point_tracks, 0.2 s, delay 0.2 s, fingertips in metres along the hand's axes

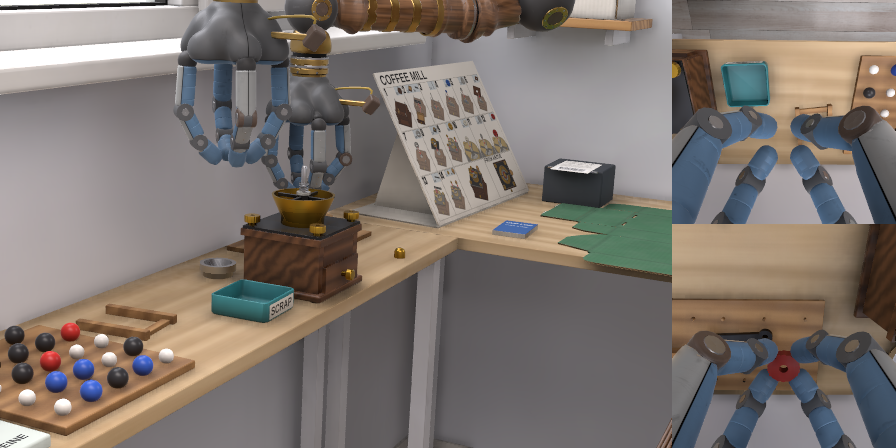R -49 -56 1777, -4 97 22, -95 4 -32, 23, tips 0 -22 179, 22 0 178, 0 20 179, -22 0 179. L -128 -92 1381, -4 97 22, 32 22 -92, 25, tips 0 22 179, 22 0 179, 0 -22 179, -22 0 179. Camera 461, 4 -97 -23
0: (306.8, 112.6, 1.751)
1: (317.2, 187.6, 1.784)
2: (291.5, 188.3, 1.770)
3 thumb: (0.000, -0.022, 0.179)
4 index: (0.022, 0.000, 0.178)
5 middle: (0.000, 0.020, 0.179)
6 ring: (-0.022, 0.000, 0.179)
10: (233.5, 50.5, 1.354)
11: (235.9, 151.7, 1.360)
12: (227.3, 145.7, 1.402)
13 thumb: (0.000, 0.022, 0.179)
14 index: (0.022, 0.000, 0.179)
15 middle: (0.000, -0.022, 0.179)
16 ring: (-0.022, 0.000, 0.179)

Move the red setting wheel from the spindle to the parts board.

0: (306.9, 133.2, 1.786)
1: (312.5, 206.5, 1.817)
2: (296.3, 207.0, 1.808)
3 thumb: (0.000, -0.012, 0.174)
4 index: (0.009, -0.001, 0.171)
5 middle: (0.000, 0.007, 0.171)
6 ring: (-0.007, 0.000, 0.171)
10: (233.5, 50.6, 1.355)
11: (235.9, 151.7, 1.361)
12: (227.3, 145.7, 1.402)
15 middle: (0.000, -0.023, 0.179)
16 ring: (-0.023, 0.000, 0.179)
